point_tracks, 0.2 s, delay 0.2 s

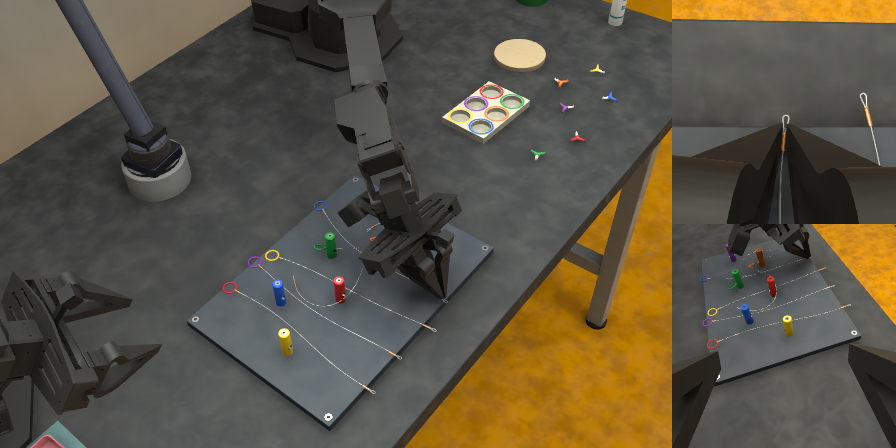R -203 105 785, 68 1 73, 57 61 -55, 66. L 132 86 1018, 39 83 41, -69 55 -47, 2. Camera 819, -7 -69 -72
0: (14.9, 338.6, 0.698)
1: (114.6, 298.9, 0.809)
2: (151.4, 357.6, 0.762)
10: (404.0, 212.5, 0.969)
11: (430.9, 294.1, 1.013)
12: (441.5, 284.1, 1.024)

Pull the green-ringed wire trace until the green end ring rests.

0: (14.8, 338.6, 0.698)
1: (114.6, 298.9, 0.809)
2: (151.3, 357.6, 0.762)
10: (409.1, 209.2, 0.973)
11: (433.3, 293.5, 1.015)
12: (450.3, 276.0, 1.033)
